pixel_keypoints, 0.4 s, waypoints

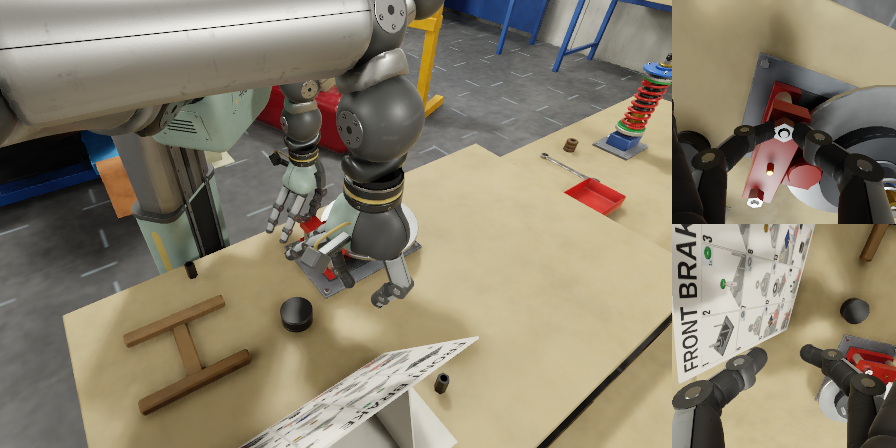R 35 80 502, -2 74 67, -79 -42 45, 28, tips 0 -24 144, 23 103 129, 0 22 146, -23 102 129. L -65 -23 897, 0 74 67, 66 -51 55, 12, tips 0 16 144, 23 -93 137, 0 -14 145, -23 -96 135. Base. Camera 707, 1 -74 -67

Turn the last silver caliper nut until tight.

R533486500543607498510577502t500499501m500500500r500501500 L468417500476483490466483511t500488495i500511506m500517493r500508505 B500500500
